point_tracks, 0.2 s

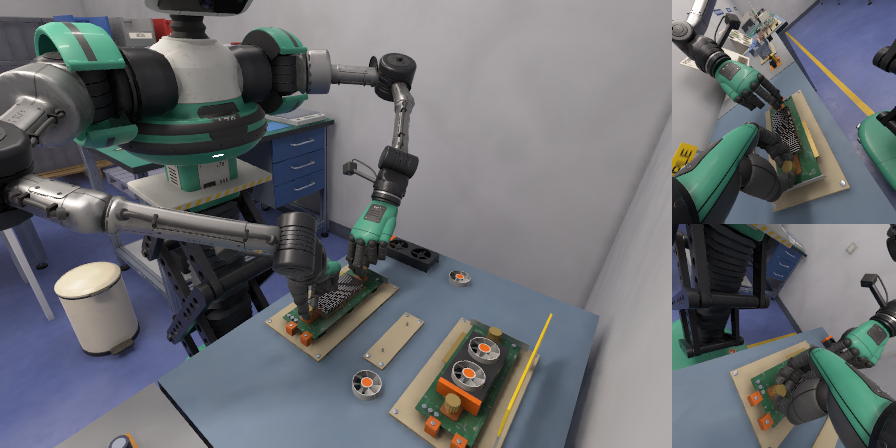R -51 146 616, -1 88 48, 15 -47 87, 11, tips 15 34 124, 23 61 125, 6 60 125, -10 41 57, -22 41 51. L 56 86 728, -1 88 47, 52 -40 75, 11, tips 15 -34 124, 25 -61 126, 6 -60 125, -10 -41 57, -22 -41 51. Base. Camera 471, 1 -88 -47
0: (303.7, 248.7, 0.558)
1: (303.9, 312.9, 0.602)
2: (307.8, 300.9, 0.629)
3: (0.015, 0.034, 0.124)
4: (0.023, 0.061, 0.125)
5: (0.006, 0.060, 0.125)
6: (-0.010, 0.041, 0.057)
7: (-0.022, 0.041, 0.051)
10: (364.8, 212.8, 0.671)
11: (365.5, 261.2, 0.739)
12: (358.4, 268.7, 0.716)
13: (0.015, -0.034, 0.124)
14: (0.025, -0.061, 0.126)
15: (0.006, -0.060, 0.125)
16: (-0.010, -0.041, 0.057)
17: (-0.022, -0.041, 0.051)
base: (0.000, 0.000, 0.000)

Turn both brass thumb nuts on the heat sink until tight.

0: (302.3, 248.2, 0.559)
1: (301.7, 309.9, 0.608)
2: (308.0, 303.1, 0.624)
3: (0.017, 0.046, 0.120)
4: (0.022, 0.055, 0.123)
5: (0.006, 0.053, 0.122)
6: (-0.011, 0.042, 0.056)
7: (-0.022, 0.042, 0.051)
10: (365.0, 212.5, 0.670)
11: (365.7, 262.9, 0.733)
12: (358.5, 266.3, 0.722)
13: (0.016, -0.046, 0.120)
14: (0.023, -0.051, 0.123)
15: (0.006, -0.053, 0.122)
16: (-0.010, -0.042, 0.056)
17: (-0.021, -0.041, 0.051)
